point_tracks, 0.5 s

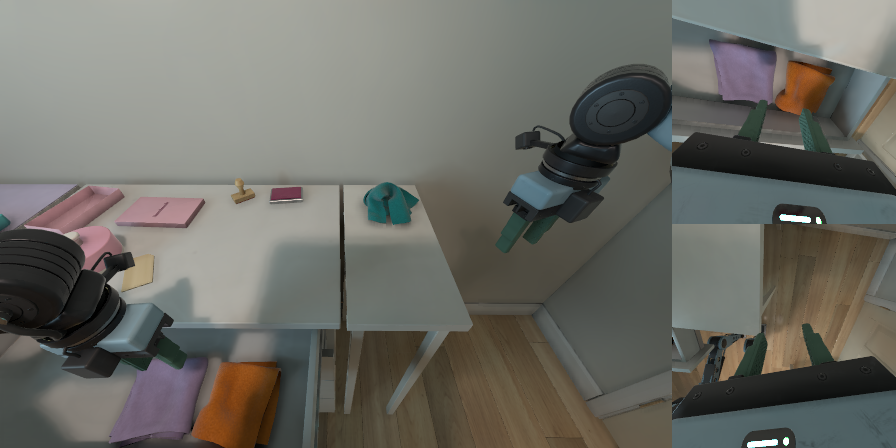R 302 26 405, -1 74 67, 94 -22 25, 50. L -261 202 365, 12 73 67, 99 -9 -8, 46. Base. Head 0 42. Camera 1246, 0 -74 -67
0: (564.3, 175.1, 0.325)
1: (501.6, 243.6, 0.397)
2: (533.9, 233.7, 0.414)
10: (96.1, 322.1, 0.284)
11: (179.8, 358.2, 0.362)
12: (138.3, 360.0, 0.367)
base: (0.000, 0.000, 0.000)
head: (-0.001, 0.733)

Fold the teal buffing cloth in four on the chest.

0: (563.9, 175.6, 0.325)
1: (501.4, 244.0, 0.397)
2: (533.7, 234.0, 0.414)
10: (99.3, 244.7, 0.283)
11: (173.8, 299.4, 0.363)
12: (133.9, 299.9, 0.364)
